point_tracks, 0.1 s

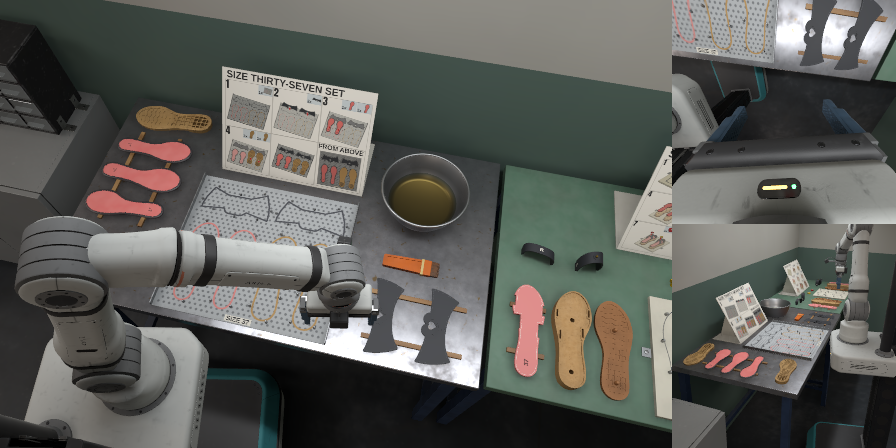R 6 180 980, 0 48 88, 100 1 -1, 110. Base. Camera 2105, 0 -48 -88
0: (338.5, 294.7, 0.875)
1: (304.2, 316.6, 0.981)
2: (372.3, 317.7, 0.980)
base: (0.000, 0.000, 0.000)

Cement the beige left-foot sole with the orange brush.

0: (338.4, 294.2, 0.876)
1: (304.1, 316.2, 0.981)
2: (372.2, 317.4, 0.980)
base: (0.037, 0.001, 0.015)
